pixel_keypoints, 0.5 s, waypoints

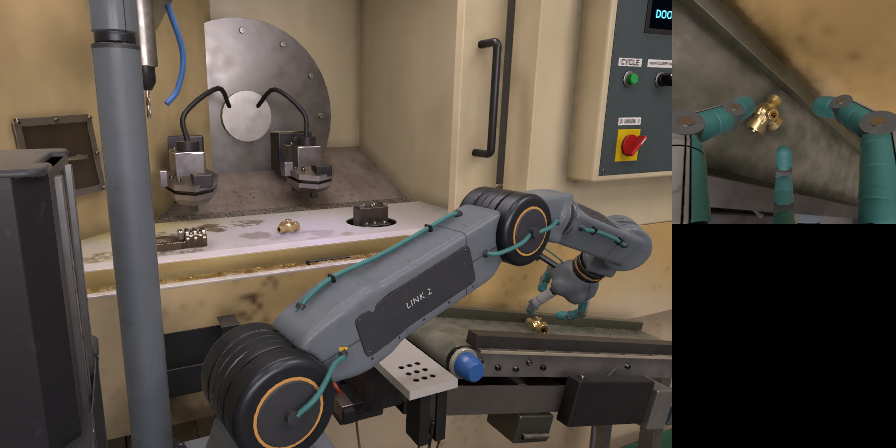R 453 171 1095, -18 55 81, 90 -25 37, 60, tips 0 -38 147, 33 19 146, -33 19 147. Camera 1238, 0 -98 -22

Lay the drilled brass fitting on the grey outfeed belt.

R731600525687645522716627523t500500500i501501500m499500500
